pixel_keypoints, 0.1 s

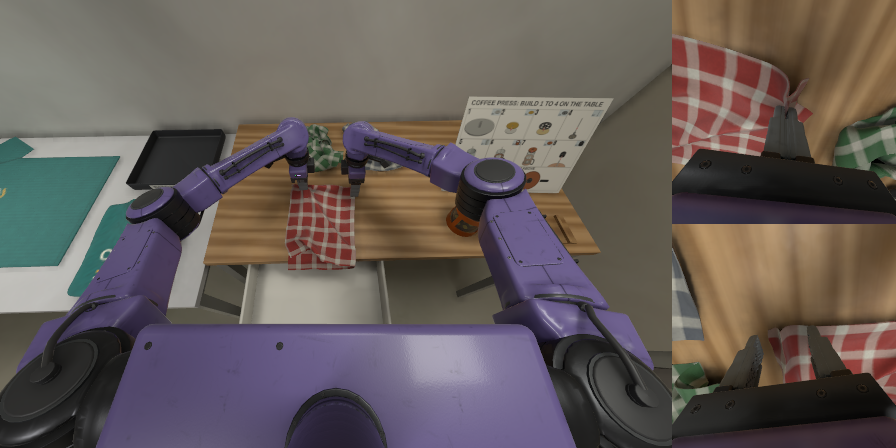R 62 -134 786, 0 47 88, 4 88 -47, 56. L -110 -130 758, 0 47 88, -4 -88 47, 2. Base. Head 0 62. Camera 1522, 0 -47 -88

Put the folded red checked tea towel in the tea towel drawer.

R525396449 L461403500467439497467443503 B500500500
